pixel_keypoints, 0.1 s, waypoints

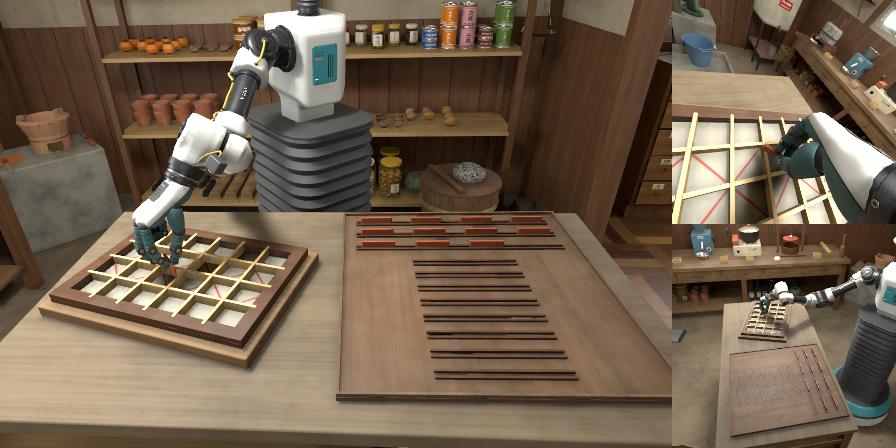R -297 62 827, 8 92 38, -80 29 -52, 1, tips 15 40 125, 21 56 125, 3 55 124, -9 38 59, -21 38 55. Base. Camera 531, -3 -87 -50

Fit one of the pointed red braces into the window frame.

R318457499338550498330554501t500510497i500495498m501496498r500500500l501500500 B496495476
